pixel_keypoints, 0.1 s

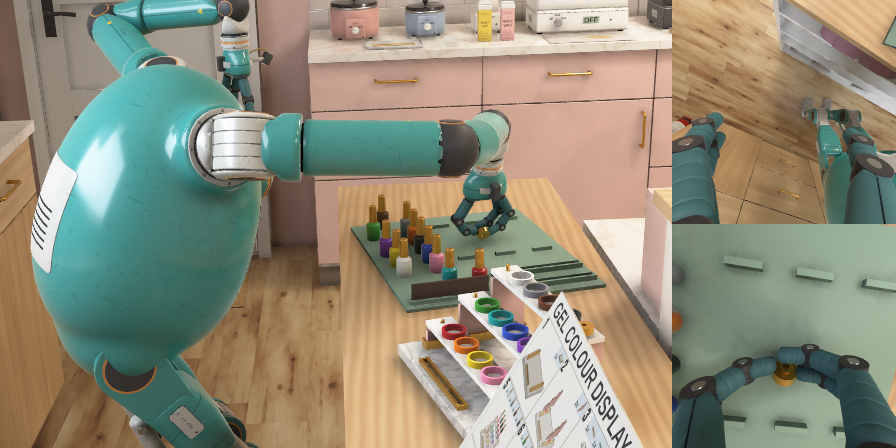R 287 18 2037, -1 84 54, 92 -21 34, 9, tips 0 -16 129, 12 2 129, -12 18 131. L -208 -237 2223, 4 94 34, 42 30 -86, 126, tips 0 75 145, 12 -74 147, -12 -74 147. Base. Camera 750, -4 -94 -34

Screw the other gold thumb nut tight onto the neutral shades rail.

R643431506637515500646513498t500505498i500500500m500492496 L400255500 B500500500
